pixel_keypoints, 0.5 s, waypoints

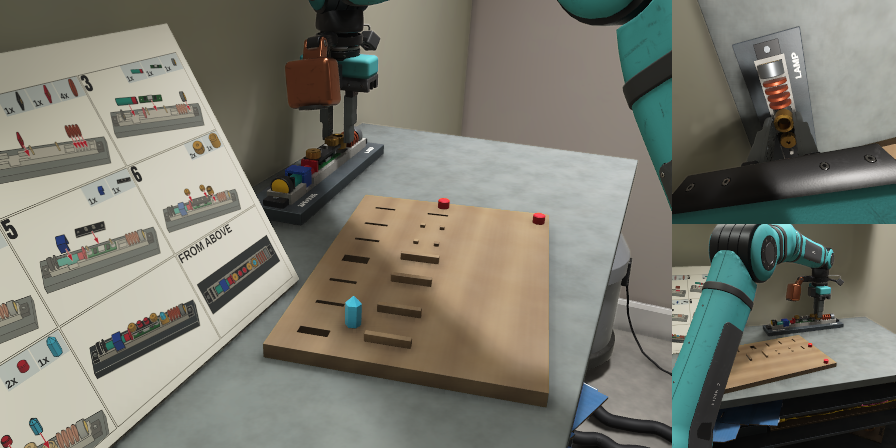R 3 -142 1064, -1 92 40, 93 16 -34, 25. Camera 358, 1 -92 -40

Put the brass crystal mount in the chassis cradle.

R502259504490372503512376505
